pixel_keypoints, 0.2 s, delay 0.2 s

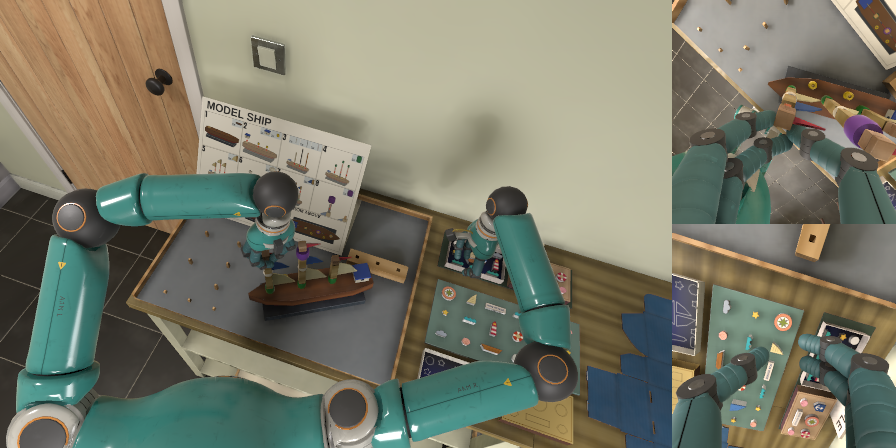R 306 92 994, -8 54 83, -1 -84 55, 27, tips 0 -23 146, 12 21 147, -12 22 147. L -140 72 864, -19 51 84, 90 -26 36, 0, tips 0 11 144, 12 -14 147, -12 1 143. Base. Camera 1839, 8 -55 -83

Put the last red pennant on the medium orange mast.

R646517500t500500500i500500500m500500500 L435511511435552508429556511t500491496i500513495m500502499 B500500500
